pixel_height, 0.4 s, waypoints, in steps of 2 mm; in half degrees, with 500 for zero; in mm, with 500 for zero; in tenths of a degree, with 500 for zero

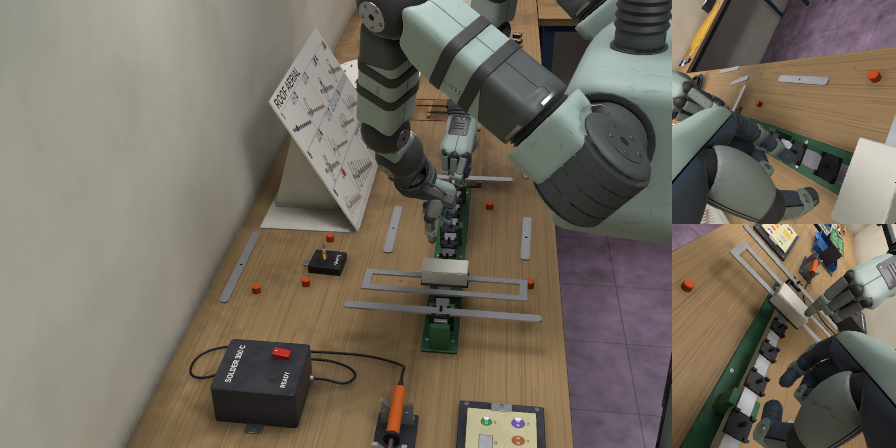R 192 715 1339, 1 100 -1, -37 0 -93, 7, tips 15 25 91, 15 54 92, 5 36 63, -8 34 56. L 134 719 1180, 0 100 0, -60 0 -80, 16, tips 13 -20 104, 12 -60 105, 5 -36 62, -9 -34 55. Base. Camera 1638, -2 51 86, 100 5 0

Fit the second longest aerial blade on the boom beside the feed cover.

R462181462500500500501t500499500i500500500m500500500r500500500 L439230460500500500499t500500500i500500500m500500500r500500499 B532523476
